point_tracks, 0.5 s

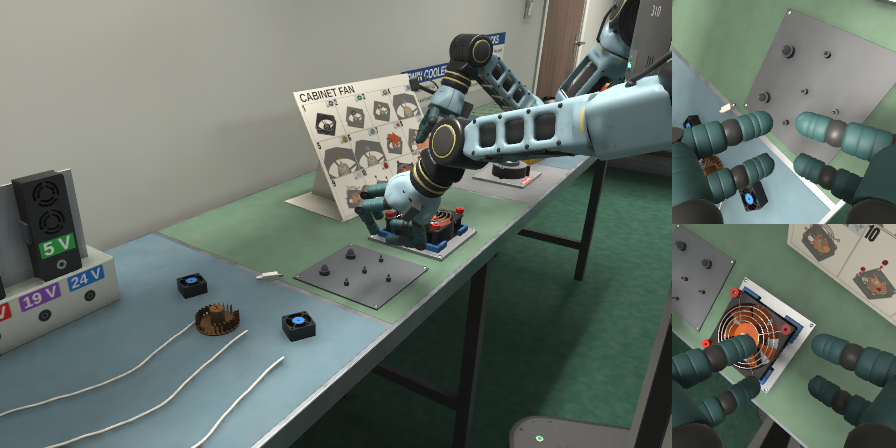R 190 -159 1147, -40 91 13, 3 -13 99, 36, tips 19 -26 111, 19 26 111, -19 26 111, -19 -26 111. L 71 14 889, -45 56 69, 85 50 16, 14, tips 19 15 108, 19 -15 109, -19 -15 109, -19 15 109. Base. Camera 462, 0 -92 -39
0: (449.0, 95.1, 1.131)
1: (426.6, 148.0, 1.120)
2: (423.0, 148.2, 1.175)
3: (0.019, -0.026, 0.111)
4: (0.019, 0.026, 0.111)
5: (-0.019, 0.026, 0.111)
6: (-0.019, -0.026, 0.111)
10: (419.4, 187.7, 0.806)
11: (386.9, 236.8, 0.892)
12: (369.7, 226.6, 0.887)
13: (0.019, 0.015, 0.108)
14: (0.019, -0.015, 0.109)
15: (-0.019, -0.015, 0.109)
16: (-0.019, 0.015, 0.109)
base: (0.000, 0.000, 0.000)

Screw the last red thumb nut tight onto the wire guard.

0: (449.5, 93.8, 1.156)
1: (424.7, 143.5, 1.139)
2: (420.7, 144.6, 1.195)
5: (-0.019, 0.026, 0.110)
6: (-0.019, -0.026, 0.110)
10: (419.5, 187.4, 0.806)
11: (386.9, 236.6, 0.892)
12: (369.8, 226.5, 0.887)
13: (0.019, 0.015, 0.109)
14: (0.019, -0.015, 0.110)
